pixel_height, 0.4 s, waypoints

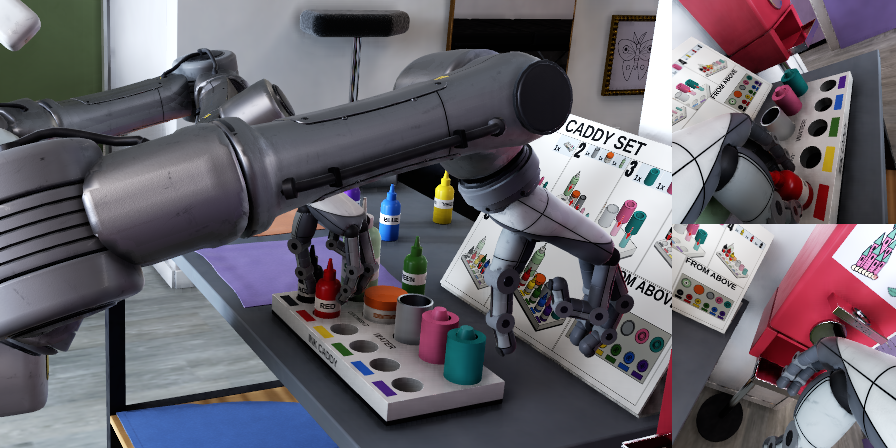R 200 341 778, 0 100 0, 98 0 19, 56, tips 13 15 134, 25 86 135, 7 87 135, -11 44 71. L 17 459 1162, 2 100 0, -93 1 37, 30, tips 15 -26 134, 26 -72 135, 6 -73 135, -11 -46 60. Base. Camera 525, 2 31 95, 100 -6 0

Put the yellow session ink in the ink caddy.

R545335184500500500501t500500500i500500500r500500500 L328286066500500500508t499504500i500494500m500495500r500502505
